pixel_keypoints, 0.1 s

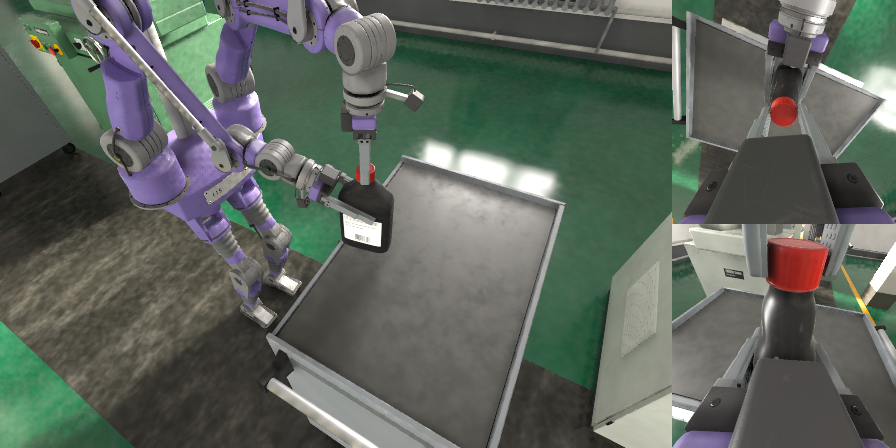R 82 -33 771, 89 45 -2, -37 71 -60, 57. L 58 -105 701, 7 67 74, 8 -74 66, 39. Camera 1542, -7 -66 -75

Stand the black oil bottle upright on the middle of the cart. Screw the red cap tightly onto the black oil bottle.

R487438499541457497532489505 L528338501529399512528439490
